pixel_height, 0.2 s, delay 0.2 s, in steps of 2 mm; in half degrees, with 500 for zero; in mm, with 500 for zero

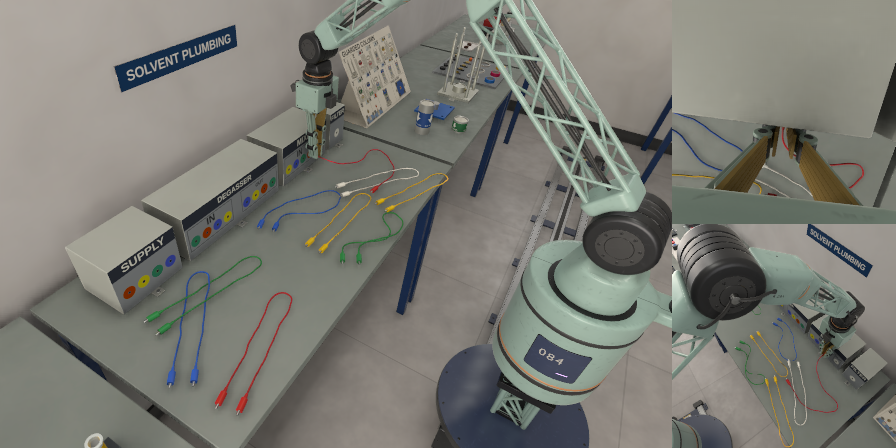R -29 760 1261, -1 100 1, 52 0 86, 12. Camera 1651, 3 65 76, 100 -5 0

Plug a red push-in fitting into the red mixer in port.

R315149446500500499517
